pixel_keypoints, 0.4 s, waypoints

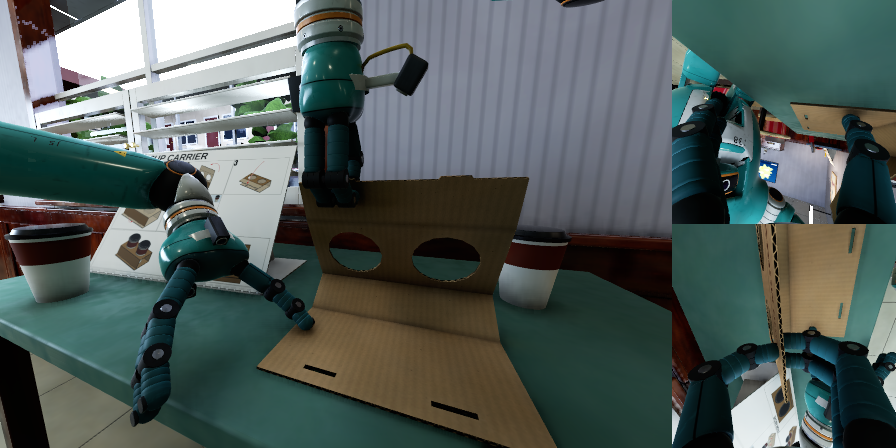R 10 -23 260, 10 92 38, -34 39 -86, 0, tips 0 -13 128, 12 3 129, -12 3 130. L -84 114 212, 58 70 -42, 58 1 81, 126, tips 0 75 145, 12 -74 147, -12 -74 147. Base. Camera 168, 0 -99 -14

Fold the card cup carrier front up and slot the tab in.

R492298464506476465500485462t500512493i500491494m500490494 L373546508464655496313756493t500497502 B500500500
